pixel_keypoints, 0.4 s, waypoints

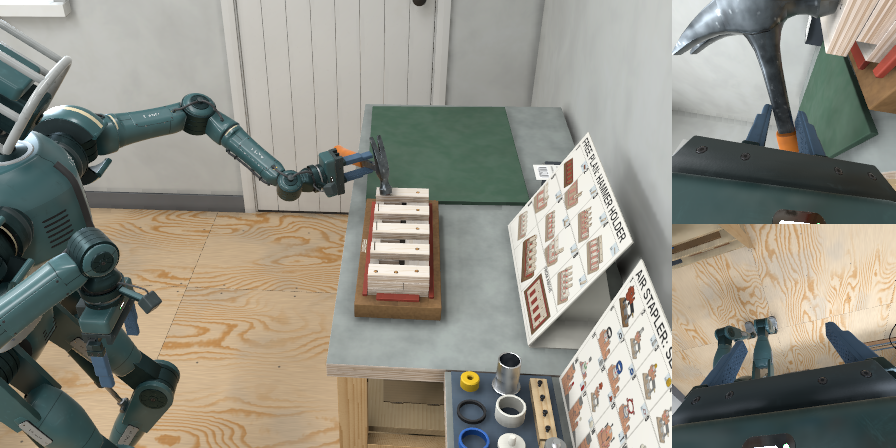R -358 214 1221, 3 82 56, -11 56 -82, 110. L 78 -153 1850, 92 -29 26, 6 76 64, 34. Base. Camera 1899, -3 -82 -56

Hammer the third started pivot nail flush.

R270609500298652500271735500 L481321423529309418527297435 B500500500
